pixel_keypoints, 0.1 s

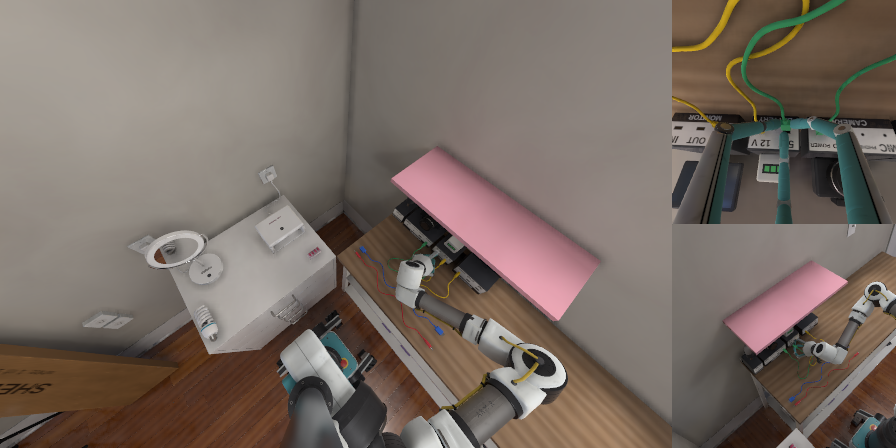R 429 151 1000, 60 -7 79, -28 -95 13, 15, tips 0 -12 199, 12 10 199, -12 7 200. Base. Camera 1759, 0 -47 -88

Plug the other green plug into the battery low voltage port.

R587553501596550502594543500t500509498i490486495m500500500 B500500500
